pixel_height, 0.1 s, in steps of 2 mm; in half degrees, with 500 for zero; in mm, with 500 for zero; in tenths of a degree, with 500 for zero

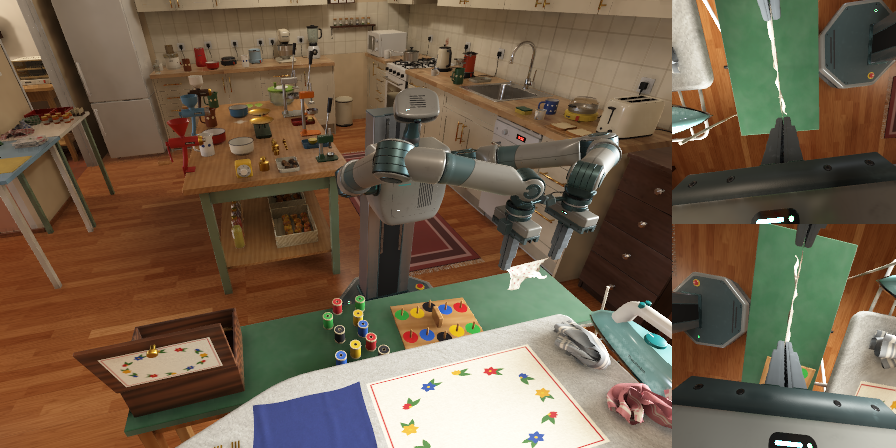R 473 686 835, 1 100 0, 29 0 -96, 2. L 641 688 880, -2 100 0, -30 0 95, 2. Base. Camera 1633, -2 54 84, 100 3 0

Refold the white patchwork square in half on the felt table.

R514262471500500500498 L564252469501500499498 B500500500
